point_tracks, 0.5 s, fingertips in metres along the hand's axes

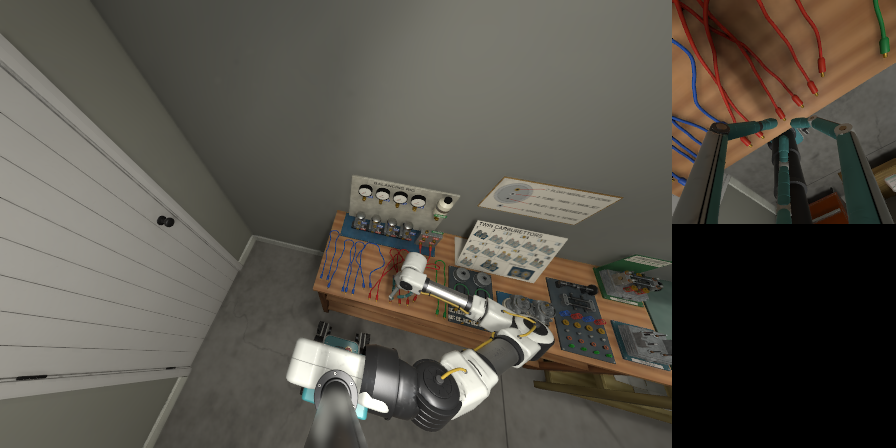R 284 342 1075, -5 64 76, 19 76 -62, 23, tips 0 -18 200, 16 9 199, -16 9 200. Base. Camera 1184, -1 -51 -86
0: (401.0, 283.3, 0.984)
1: (392.5, 290.0, 1.089)
2: (395.7, 298.6, 1.062)
3 thumb: (0.000, -0.018, 0.200)
4 index: (0.016, 0.009, 0.199)
5 middle: (-0.016, 0.009, 0.200)
base: (0.000, 0.000, 0.000)

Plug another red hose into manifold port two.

0: (398.2, 282.3, 1.022)
1: (390.6, 287.4, 1.131)
2: (393.4, 295.9, 1.106)
4 index: (0.015, 0.009, 0.200)
5 middle: (-0.016, 0.008, 0.200)
